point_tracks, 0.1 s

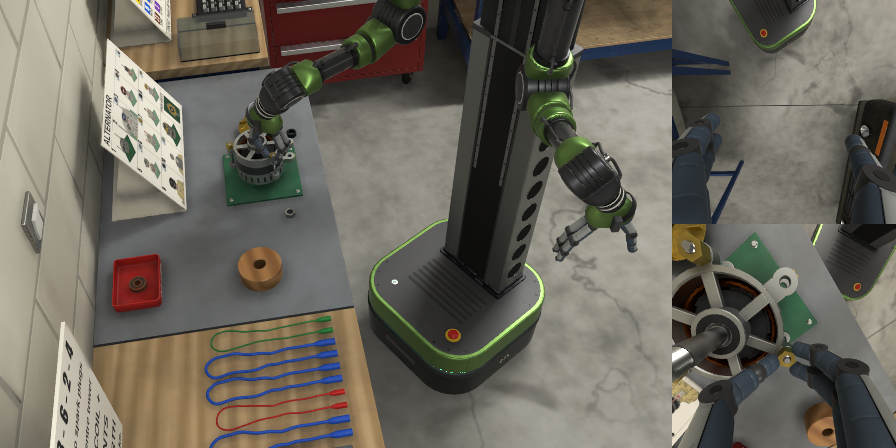R -164 -177 1874, 7 66 75, 92 25 -31, 11, tips 0 -13 145, 12 17 148, -12 13 147. L 523 50 1498, 3 65 76, 100 -6 2, 126, tips 0 75 145, 12 -74 147, -12 -74 147. Base. Camera 1439, -3 -65 -76
0: (262.9, 116.2, 1.784)
1: (264.4, 151.4, 1.879)
2: (275.3, 154.1, 1.869)
3: (0.000, -0.013, 0.145)
4: (0.012, 0.017, 0.148)
5: (-0.012, 0.013, 0.147)
10: (610.1, 208.1, 1.407)
11: (630.9, 245.5, 1.499)
12: (558.9, 250.0, 1.497)
13: (0.000, 0.075, 0.145)
14: (0.012, -0.074, 0.147)
15: (-0.012, -0.074, 0.147)
base: (0.000, 0.000, 0.000)

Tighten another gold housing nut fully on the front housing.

0: (263.8, 115.3, 1.786)
1: (265.6, 150.6, 1.880)
2: (275.4, 153.6, 1.870)
3: (0.000, -0.015, 0.145)
4: (0.012, 0.015, 0.146)
5: (-0.012, 0.008, 0.147)
10: (611.0, 207.1, 1.408)
11: (631.8, 244.5, 1.500)
12: (559.8, 249.0, 1.497)
